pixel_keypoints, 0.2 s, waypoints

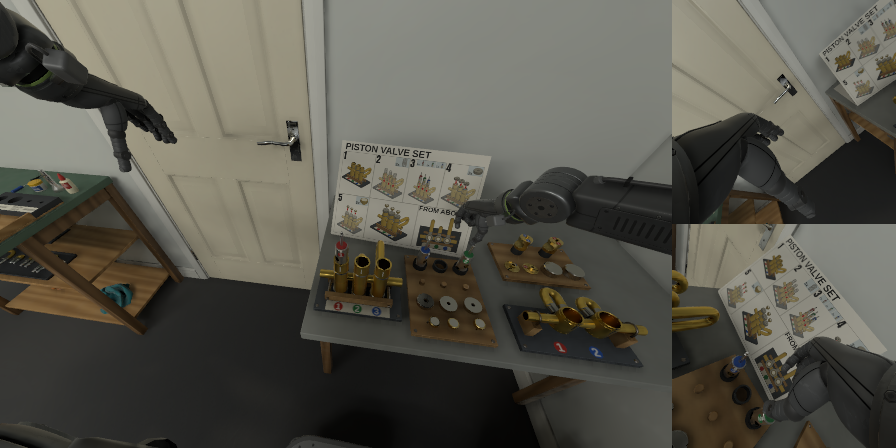R 307 21 561, -1 73 68, -24 -66 71, 28, tips 13 11 104, 13 67 105, 5 37 62, -8 33 56, -18 32 50. L -303 -120 383, 0 73 68, -15 67 -72, 81, tips 13 10 103, 18 -89 104, 3 -90 105, -11 -90 102, -24 -88 86. Base. Camera 560, 0 -73 -68

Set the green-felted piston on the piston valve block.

R660465561645535549631511555t500500500i500500500m500500500r500500499l500500500 L263257500289412500334370500
